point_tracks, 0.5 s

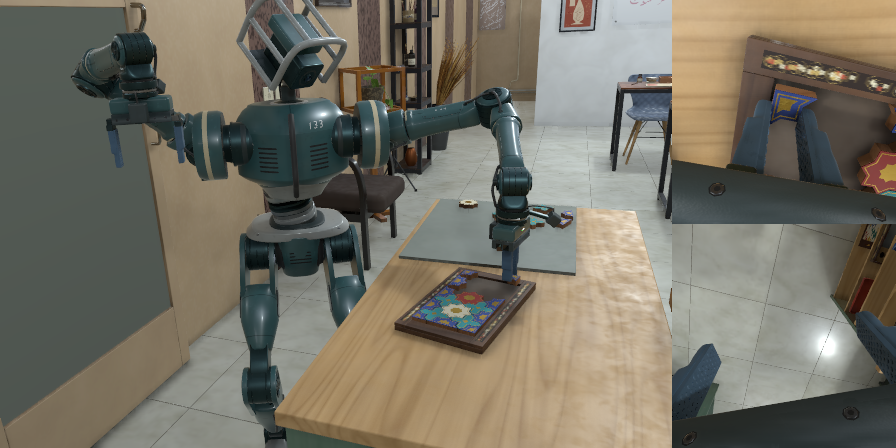R -370 -130 1148, 5 94 32, 99 -8 8, 110. L 386 109 1282, 5 95 31, -57 29 -77, 22. Base. Camera 1384, -5 -94 -32
0: (139.7, 96.6, 1.109)
1: (115.9, 160.2, 1.142)
2: (182.5, 155.4, 1.153)
10: (511.0, 220.8, 1.244)
11: (505.4, 275.3, 1.266)
12: (511.8, 268.7, 1.298)
base: (0.000, 0.000, 0.000)

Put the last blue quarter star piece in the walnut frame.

0: (139.5, 96.5, 1.109)
1: (115.8, 160.1, 1.142)
2: (182.4, 155.3, 1.153)
10: (511.7, 225.6, 1.248)
11: (507.8, 278.1, 1.278)
12: (510.9, 274.9, 1.294)
